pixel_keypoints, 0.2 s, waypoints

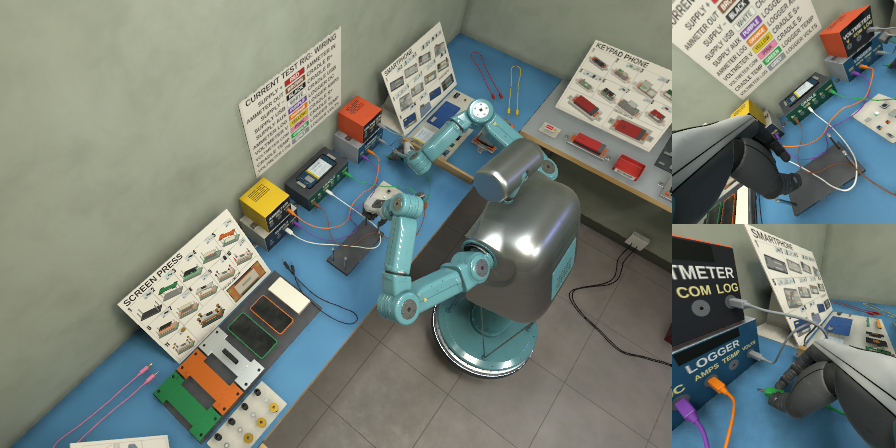R 230 -279 1877, -57 17 81, 45 -76 48, 0, tips 16 35 124, 16 55 126, 6 44 66. L 126 -13 1482, 2 51 86, 81 49 -31, 11, tips 15 -28 124, 15 -65 126, 6 -43 74. Base. Camera 1474, -1 -53 -85

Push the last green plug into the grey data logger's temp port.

R571382495551394498554391497t500508498i501492497m500500498 L540462500t500500500i500500500m500500500 B500500500
